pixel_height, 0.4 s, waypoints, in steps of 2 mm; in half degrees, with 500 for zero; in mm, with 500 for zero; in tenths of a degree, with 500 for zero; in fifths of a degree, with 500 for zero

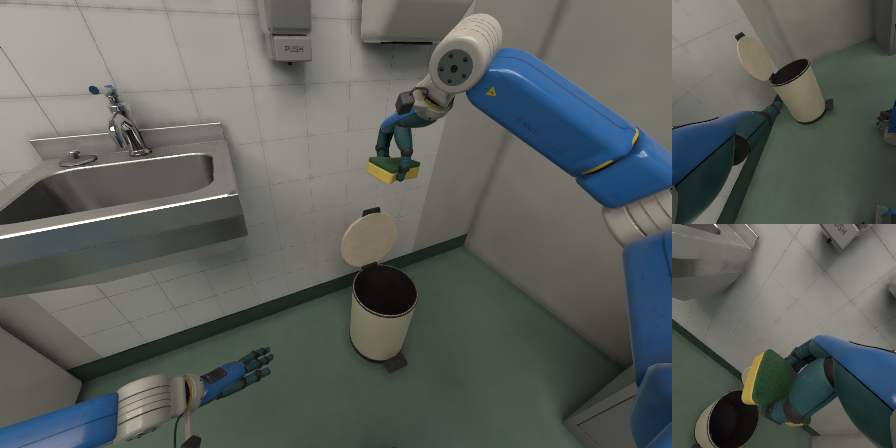R 117 201 474, 1 100 0, -37 0 93, 46, tips 15 14 125, 21 73 126, 4 77 126. L -213 644 206, 15 98 -8, -45 0 -89, 28, tips 55 -104 75, 26 -141 101, 4 -153 102. Base. Head -8 36. Camera 1082, 0 59 81, 100 0 0

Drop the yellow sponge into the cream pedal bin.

R393200393501498499486t500504500i500498500m499496499 L242397219500500500501t500500500i501497496m500500500 B500499500
